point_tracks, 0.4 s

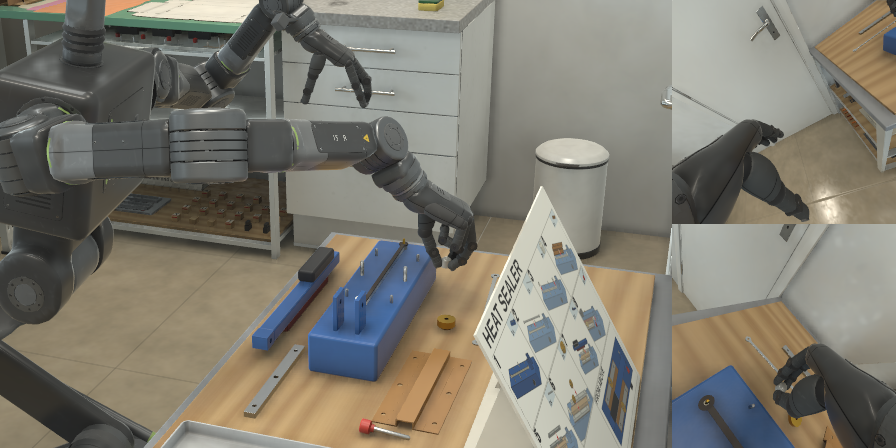R 168 54 1585, 3 91 41, 100 -3 1, 5, tips 15 36 124, 23 56 126, 6 57 126, -10 43 56, -22 42 51. L -3 -245 2028, 1 92 39, -98 -6 16, 96, tips 15 12 123, 21 -106 124, 4 -106 125, -13 -107 122, -28 -104 102. Base. Camera 753, -1 -92 -39
0: (445.4, 186.1, 1.537)
1: (436.1, 258.6, 1.585)
2: (452.2, 258.0, 1.586)
3: (0.015, 0.036, 0.124)
4: (0.023, 0.056, 0.126)
5: (0.006, 0.057, 0.126)
6: (-0.010, 0.043, 0.056)
7: (-0.022, 0.042, 0.051)
10: (333.1, 38.3, 1.982)
11: (304.8, 97.5, 2.037)
12: (362.7, 99.9, 2.018)
13: (0.015, 0.012, 0.123)
14: (0.021, -0.106, 0.124)
15: (0.004, -0.106, 0.125)
16: (-0.013, -0.107, 0.122)
17: (-0.028, -0.104, 0.102)
base: (0.000, 0.000, 0.000)

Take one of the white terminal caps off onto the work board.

0: (455.7, 213.0, 1.532)
1: (448.0, 284.4, 1.582)
2: (461.0, 284.0, 1.582)
3: (0.016, 0.050, 0.120)
4: (0.022, 0.048, 0.123)
5: (0.006, 0.050, 0.122)
7: (-0.021, 0.041, 0.051)
10: (333.2, 38.4, 1.982)
11: (304.8, 97.5, 2.037)
12: (362.7, 100.0, 2.019)
